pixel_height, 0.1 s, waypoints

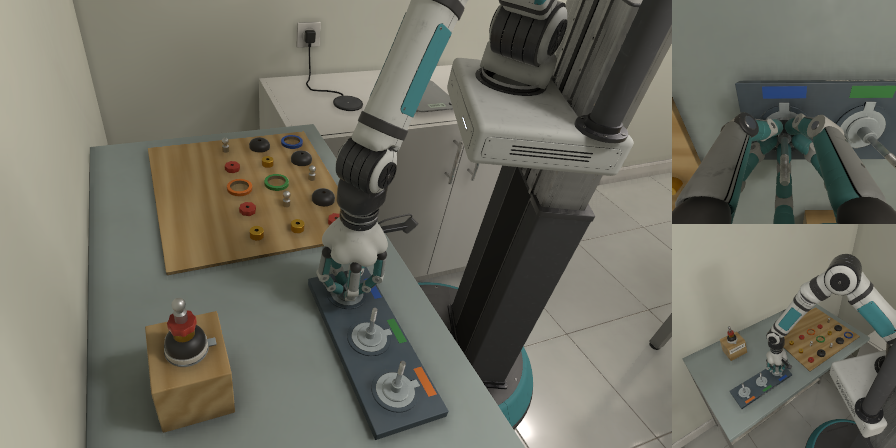R 75 630 593, 0 100 0, -56 0 -83, 19, tips 0 -16 146, 15 -5 147, 11 14 146, -11 15 146, -16 -5 147. Base. Camera 668, 5 64 77, 100 -8 0

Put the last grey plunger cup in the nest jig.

R349277057500499500520t500488501i513496500m507509500r493510501l489496500 B500500500
